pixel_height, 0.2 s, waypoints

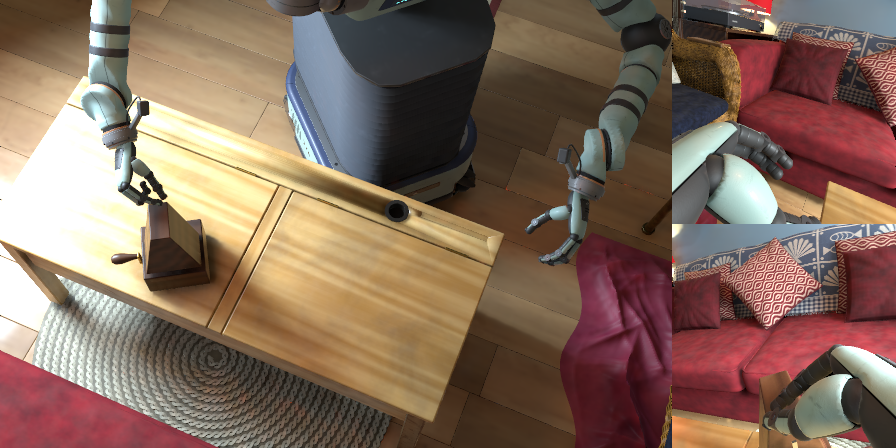R -327 1453 731, 74 57 -36, -44 0 -90, 0, tips 13 35 105, 13 49 105, 5 37 63. L 361 1449 634, -77 57 -27, -33 0 94, 46, tips 13 -10 104, 18 -68 105, 4 -69 105. Camera 1863, 0 91 42, 100 0 0

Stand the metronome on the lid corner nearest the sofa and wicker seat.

R152198410500492500517t500481500i499513500m500500500 L537243413500500500499t500500500i500501500m500500500
